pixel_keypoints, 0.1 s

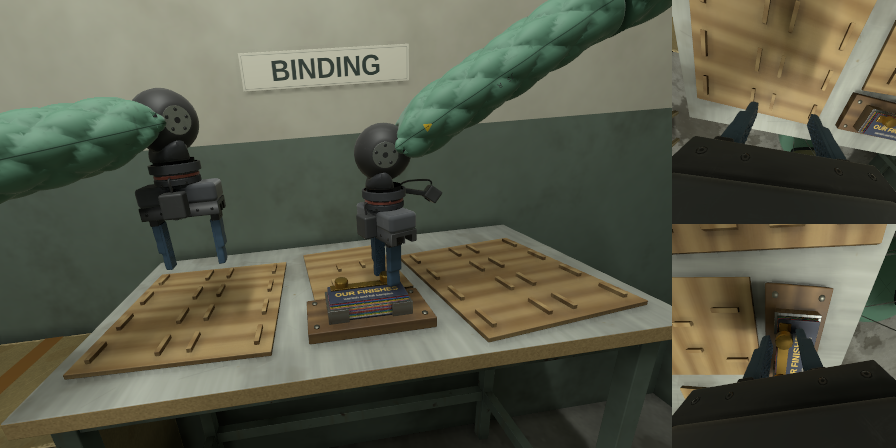R 88 86 555, 8 95 31, 41 25 -88, 34. L -224 54 509, 8 95 31, 99 -11 10, 70. Camera 331, -7 -95 -30

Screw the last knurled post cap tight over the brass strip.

R547473500542564496557580505 L343439500
